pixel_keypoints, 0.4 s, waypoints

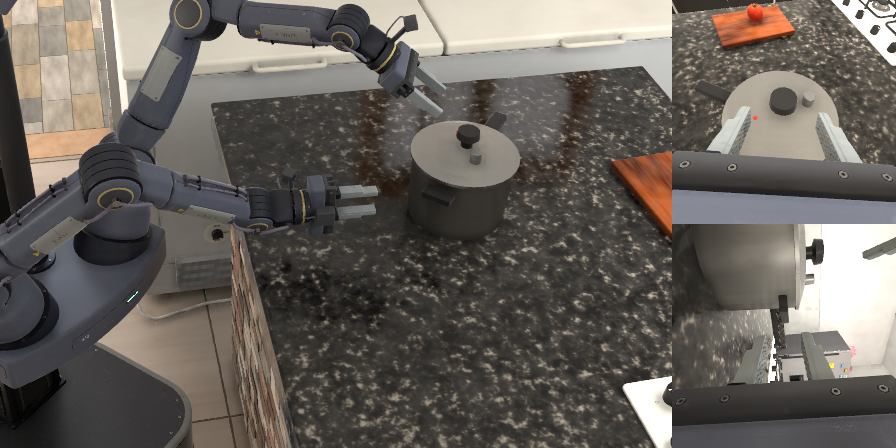R 65 -45 1933, 98 -9 19, 6 -75 -66, 36. L 195 -241 1950, 77 56 31, -16 64 -75, 70. Camera 2227, 6 -75 -66

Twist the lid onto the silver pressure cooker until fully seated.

done
